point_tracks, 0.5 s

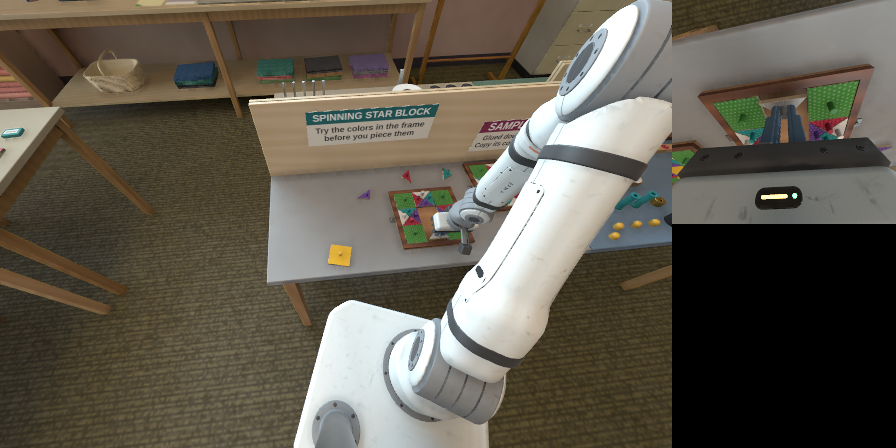R 329 25 804, -1 30 95, -100 2 -1, 9. Base. Camera 736, 0 -54 -84
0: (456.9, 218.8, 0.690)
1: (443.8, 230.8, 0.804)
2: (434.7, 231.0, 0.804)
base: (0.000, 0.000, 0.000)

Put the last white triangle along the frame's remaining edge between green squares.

0: (455.2, 222.9, 0.700)
1: (441.1, 234.1, 0.814)
2: (434.9, 234.2, 0.814)
base: (0.000, 0.000, 0.001)
